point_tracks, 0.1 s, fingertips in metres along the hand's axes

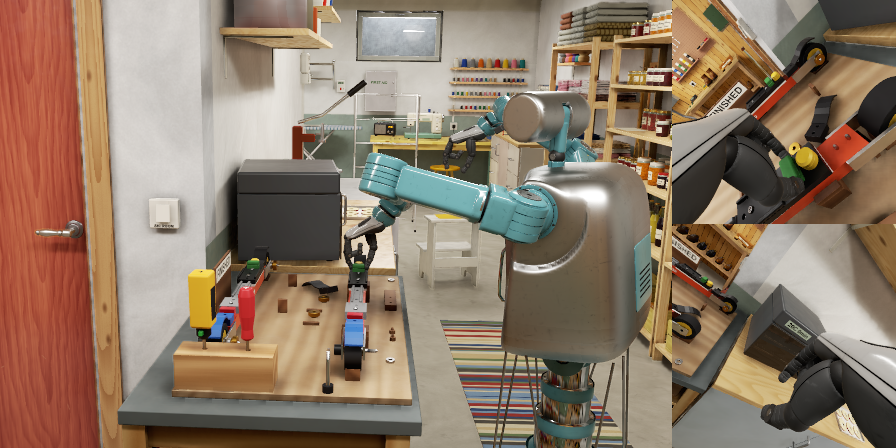R 363 -173 2146, -18 95 26, -93 -25 26, 21, tips 15 22 125, 15 72 126, 6 44 74. L 60 108 1873, -2 98 22, 100 3 -5, 14, tips 14 -26 124, 15 -66 125, 6 -45 63. Base. Camera 1495, 1 -98 -21
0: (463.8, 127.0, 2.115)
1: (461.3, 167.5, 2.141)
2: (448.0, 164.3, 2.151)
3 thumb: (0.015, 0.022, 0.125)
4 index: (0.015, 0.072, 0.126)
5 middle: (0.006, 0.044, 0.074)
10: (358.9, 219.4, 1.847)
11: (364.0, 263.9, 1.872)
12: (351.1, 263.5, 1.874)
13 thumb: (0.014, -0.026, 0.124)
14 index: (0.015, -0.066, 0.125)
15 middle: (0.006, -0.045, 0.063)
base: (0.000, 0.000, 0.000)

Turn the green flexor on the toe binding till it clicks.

0: (463.2, 127.1, 2.115)
1: (460.9, 167.6, 2.141)
2: (447.5, 164.5, 2.152)
3 thumb: (0.016, 0.021, 0.125)
10: (358.5, 225.0, 1.850)
11: (361.5, 269.4, 1.874)
12: (353.8, 269.2, 1.875)
13 thumb: (0.020, -0.064, 0.108)
14 index: (0.022, -0.028, 0.108)
